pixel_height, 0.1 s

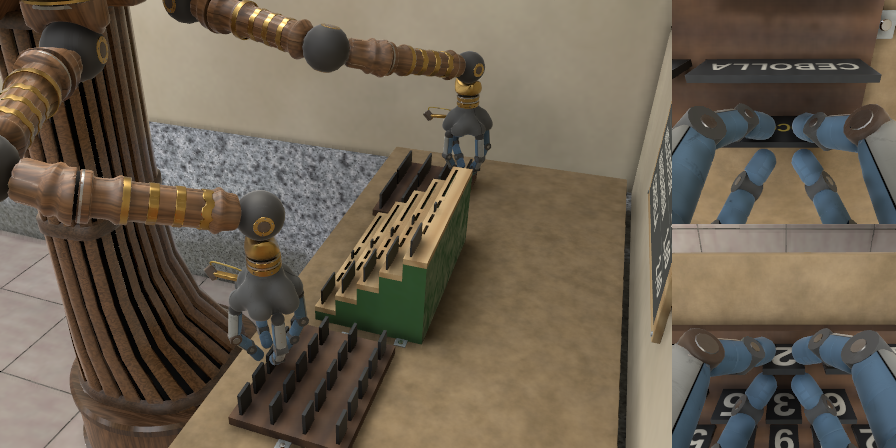R -132 820 939, 0 100 0, 92 0 40, 27, tips 0 -24 179, 23 0 178, 0 23 178, -23 0 178. L 354 816 1687, 6 100 -2, -40 5 92, 28, tips 0 24 179, 24 0 179, 0 -24 179, -24 0 179. Base. Camera 880, -1 51 86, 100 1 0

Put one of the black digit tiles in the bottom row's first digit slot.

R270347060500500500501i500500500m500500500r500500500 L466166061500500499500t500500500i500500501m500500501r500500501 B500500500
